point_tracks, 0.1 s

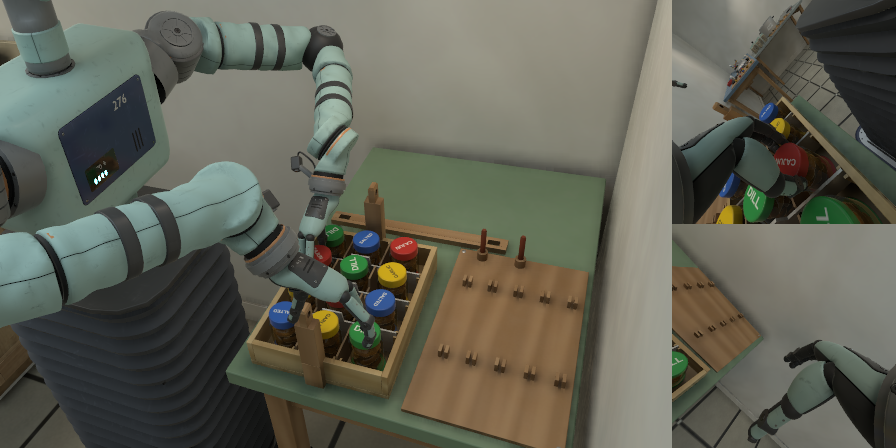R -7 123 742, 9 78 62, 93 17 -34, 81, tips 13 -10 103, 18 89 104, 3 90 105. L -35 56 1087, 9 78 62, 36 -61 71, 41, tips 13 -12 105, 18 -65 105, 3 -66 105. Base. Camera 1624, -9 -78 -62
0: (319.2, 250.3, 0.668)
1: (292.0, 315.4, 0.759)
2: (368.4, 333.6, 0.725)
3: (0.013, -0.010, 0.103)
4: (0.018, 0.089, 0.104)
5: (0.003, 0.090, 0.105)
10: (307.0, 200.3, 1.013)
11: (321.7, 243.5, 1.109)
12: (308.6, 265.5, 1.065)
13: (0.013, -0.012, 0.105)
14: (0.018, -0.065, 0.105)
15: (0.003, -0.066, 0.105)
base: (0.000, 0.000, 0.000)

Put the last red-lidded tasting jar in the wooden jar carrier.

0: (318.8, 250.4, 0.667)
1: (291.5, 315.5, 0.759)
2: (368.0, 333.8, 0.725)
10: (307.4, 204.1, 1.017)
11: (320.7, 249.3, 1.108)
12: (310.8, 266.2, 1.075)
13: (0.013, -0.018, 0.104)
14: (0.018, -0.061, 0.105)
15: (0.003, -0.063, 0.105)
